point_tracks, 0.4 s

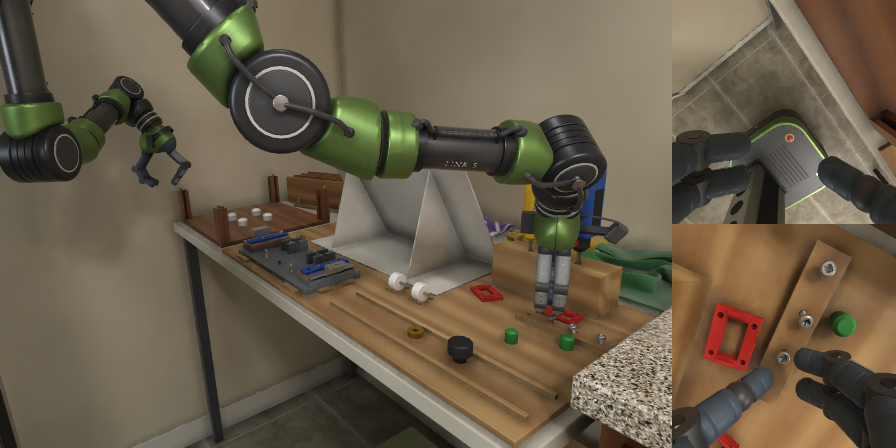R 316 112 672, 5 96 28, -42 27 -86, 14, tips 0 -16 146, 12 15 147, -12 15 147. L -440 -98 1163, 4 96 27, 99 -1 -12, 40, tips 0 29 129, 12 -28 131, -12 -28 131. Base. Camera 366, -5 -96 -28
0: (555.6, 221.1, 0.638)
1: (548.6, 294.2, 0.686)
2: (548.3, 303.8, 0.657)
3: (0.000, -0.016, 0.146)
4: (0.012, 0.015, 0.147)
5: (-0.012, 0.015, 0.147)
10: (156.3, 137.5, 1.130)
11: (174.5, 184.6, 1.159)
12: (152.4, 185.1, 1.167)
13: (0.000, 0.029, 0.129)
14: (0.012, -0.028, 0.131)
15: (-0.012, -0.028, 0.131)
base: (0.000, 0.000, 0.000)

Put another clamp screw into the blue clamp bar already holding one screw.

0: (554.6, 234.2, 0.643)
1: (547.7, 305.8, 0.691)
2: (547.3, 315.9, 0.662)
10: (156.1, 137.5, 1.130)
11: (174.3, 184.6, 1.159)
12: (152.4, 185.1, 1.167)
15: (-0.012, -0.027, 0.131)
